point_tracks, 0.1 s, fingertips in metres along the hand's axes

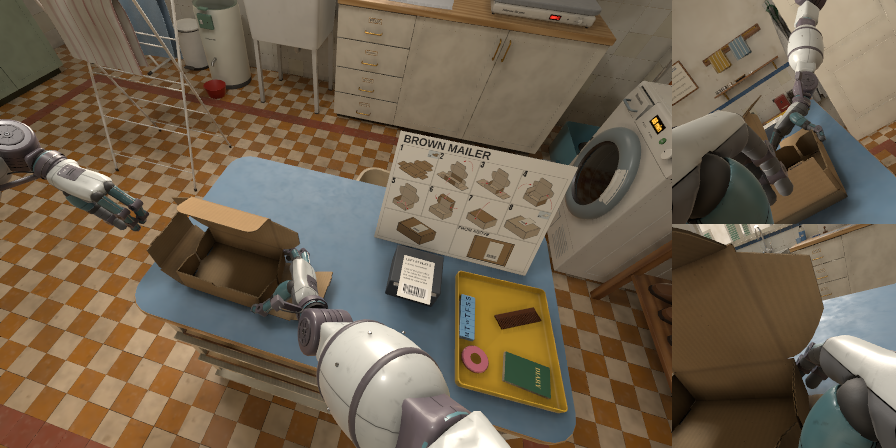R -161 141 766, -75 19 63, 32 -73 61, 119, tips 21 -17 145, 30 143 143, 6 144 144. L -489 -3 726, 35 67 66, -91 6 42, 36, tips 21 -29 154, 30 -86 155, 6 -86 154. Base. Camera 730, 5 -61 -79
0: (303.2, 275.9, 0.690)
1: (256.3, 305.0, 0.724)
2: (281.6, 257.6, 0.808)
3 thumb: (0.021, -0.017, 0.145)
4 index: (0.030, 0.143, 0.143)
5 middle: (0.006, 0.144, 0.144)
10: (80.4, 183.1, 0.647)
11: (118.6, 222.3, 0.737)
12: (133.6, 220.9, 0.714)
13 thumb: (0.021, -0.029, 0.154)
14 index: (0.030, -0.086, 0.155)
15 middle: (0.006, -0.086, 0.154)
base: (0.000, 0.000, 0.000)

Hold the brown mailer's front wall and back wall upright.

0: (303.3, 276.3, 0.691)
1: (256.4, 305.3, 0.724)
2: (281.6, 258.1, 0.809)
3 thumb: (0.023, -0.015, 0.146)
4 index: (0.030, 0.139, 0.144)
10: (97.2, 199.8, 0.701)
11: (134.4, 235.3, 0.787)
12: (147.0, 232.7, 0.759)
15 middle: (0.006, -0.087, 0.154)
